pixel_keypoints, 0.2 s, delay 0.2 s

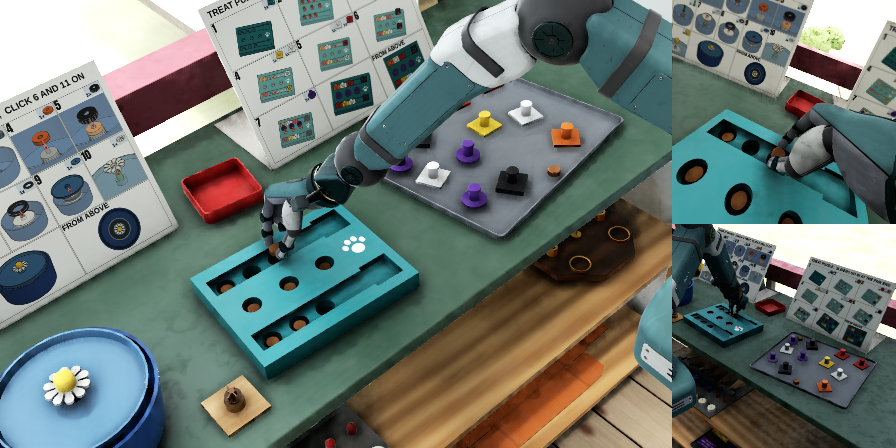R -93 32 1315, -24 85 47, -59 -51 62, 8, tips 15 31 125, 15 63 125, 7 44 71. Camera 1785, -9 -72 -68

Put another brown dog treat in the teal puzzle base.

R456430501445540500433523502t500496500i500504500m500500500
